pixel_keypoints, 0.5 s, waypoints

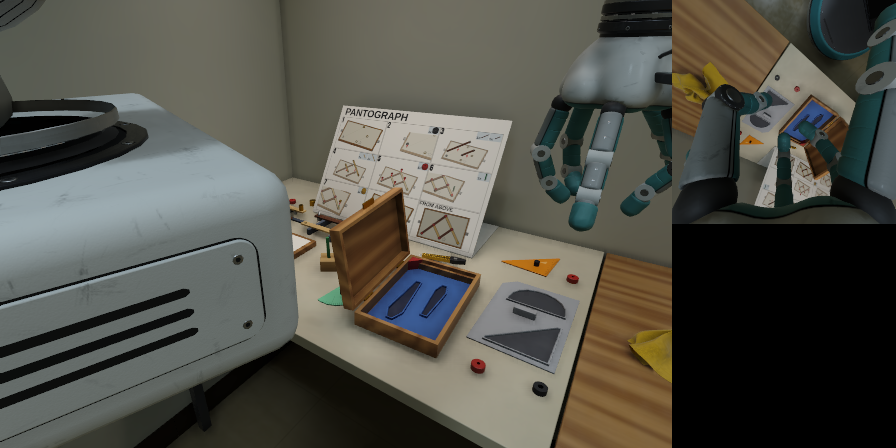R 271 -34 411, 3 90 43, -59 -33 73, 45, tips 0 -36 146, 113 -37 129, 16 22 147, -16 22 147, -113 -37 129. Base. Camera 1266, -2 -90 -43

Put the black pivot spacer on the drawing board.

R780313564771489578728470536t500511500i500500501m498497501r502497501l500500501
